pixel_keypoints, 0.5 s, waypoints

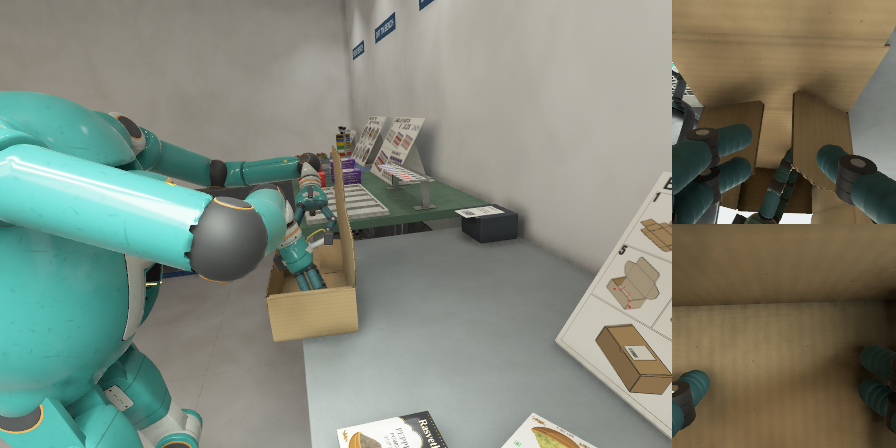R -23 157 779, 47 85 25, 7 25 -97, 92, tips 0 -55 146, 12 54 146, -12 54 146. L -56 34 1003, 10 88 -46, 99 -11 2, 39, tips 0 29 145, 12 -27 147, -12 -28 147. Base. Camera 1197, -9 -95 -29

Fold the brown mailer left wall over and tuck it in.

R459551507487606501487641509t500500500i500499501m500499500 L472465495488521495462525494t500500500i500500500m500500500 B500499500
